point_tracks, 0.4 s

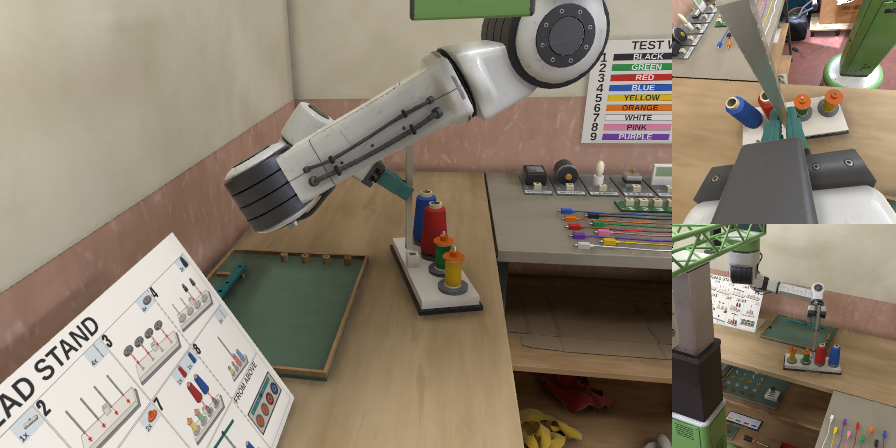R 133 -66 1083, 82 50 28, 9 38 -92, 11. Base. Camera 548, -4 -92 -38
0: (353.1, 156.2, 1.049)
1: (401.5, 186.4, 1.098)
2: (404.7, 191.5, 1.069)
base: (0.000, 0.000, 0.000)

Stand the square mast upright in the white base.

0: (354.0, 158.6, 1.051)
1: (402.8, 189.5, 1.095)
2: (404.9, 192.8, 1.076)
